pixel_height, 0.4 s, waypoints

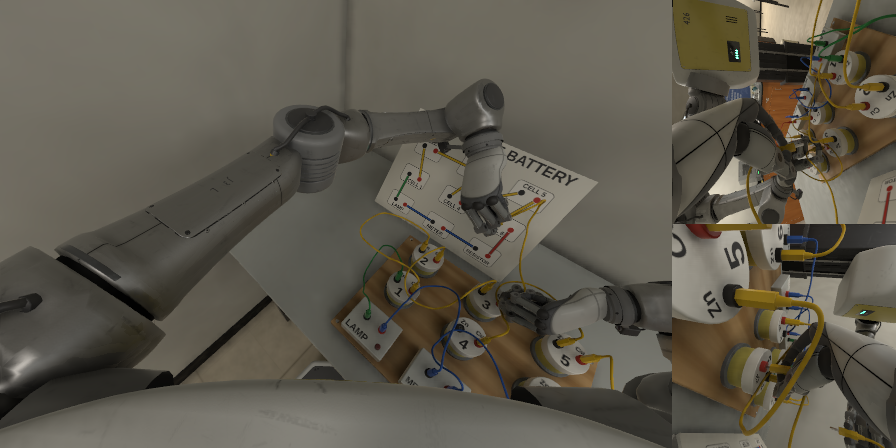R 358 515 183, -50 56 67, -80 0 -60, 0, tips 19 44 122, 21 55 123, 7 48 68, -11 45 61. L 314 389 274, 61 67 -43, 58 0 82, 0, tips 18 -39 122, 19 -61 123, 7 -48 67, -11 -47 60. Base. Camera 617, 0 81 59, 100 0 0

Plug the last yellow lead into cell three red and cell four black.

R502296098500500501500t501510496i501492495m500500500r500502499 L496226228500500500500t498489496i502511494m500500500r500501500 B500500500
